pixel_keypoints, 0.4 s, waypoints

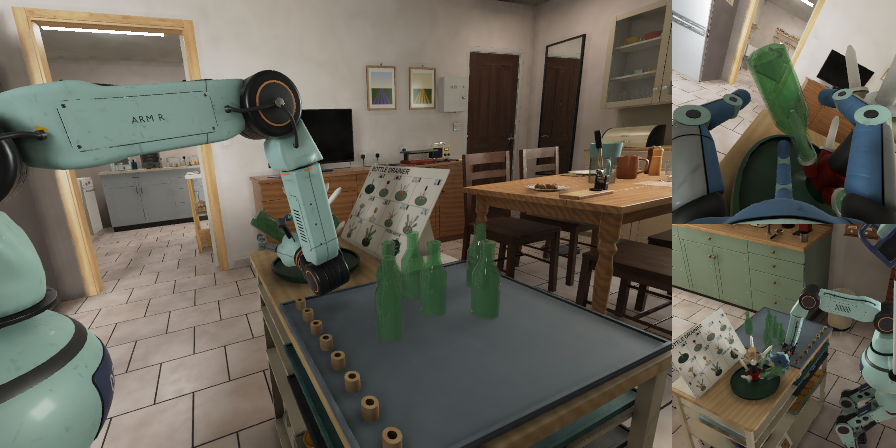R -155 31 881, -54 -30 79, 84 -11 54, 85, tips 0 -50 147, 44 25 147, -44 25 147. Base. Camera 344, -6 -97 -23

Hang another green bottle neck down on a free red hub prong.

R471529279439512343480498312t500500500i500499500m500500500 B500500500
